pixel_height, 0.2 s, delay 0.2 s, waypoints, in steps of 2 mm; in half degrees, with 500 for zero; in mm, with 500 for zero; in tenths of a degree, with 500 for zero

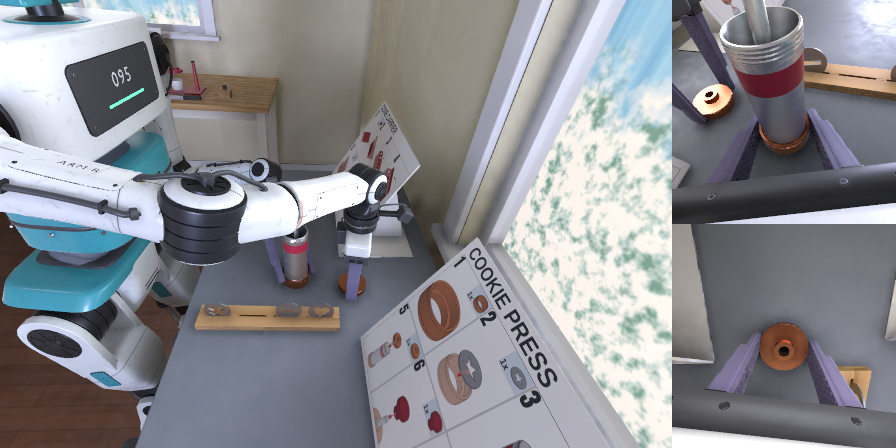R 73 552 496, 0 100 0, -11 0 -99, 61. L -56 547 512, 35 58 -74, -90 0 -43, 61. Base. Camera 1368, 4 61 79, 100 -6 0

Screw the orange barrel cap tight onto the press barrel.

R353256447500471500493 L295272410500500500490 B500500500
